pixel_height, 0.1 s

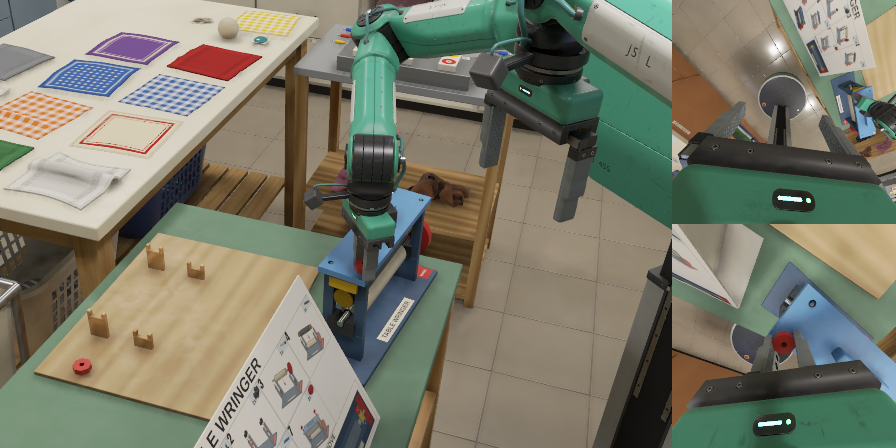R 81 780 1050, 0 100 1, -36 -1 93, 29. L 217 407 708, 0 100 0, -48 0 88, 110. Base. Camera 999, 2 55 83, 100 -4 0

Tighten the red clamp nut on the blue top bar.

R364267219500554501471 L525180592500500500500 B500500500
